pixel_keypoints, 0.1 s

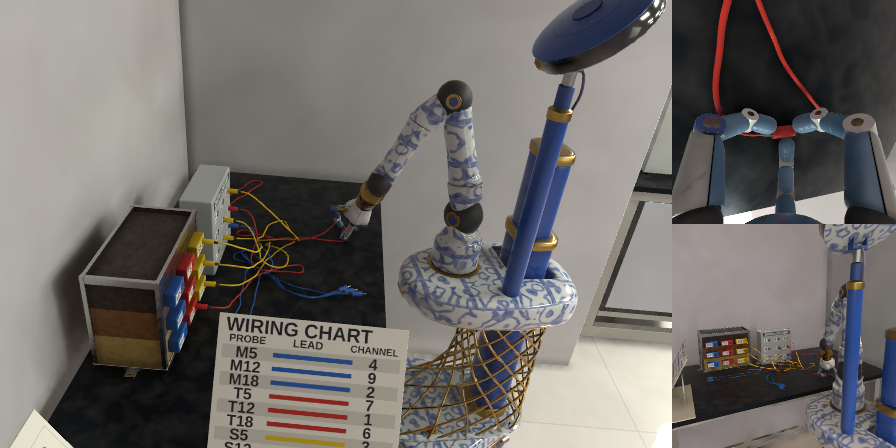R 25 23 1916, -40 56 72, 22 -71 67, 21, tips 0 -18 131, 17 9 132, -14 11 130. Base. Camera 990, 7 -86 -50

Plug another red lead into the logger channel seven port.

R524474496506511498509502494t500501500i500500500m500500500 B500500500
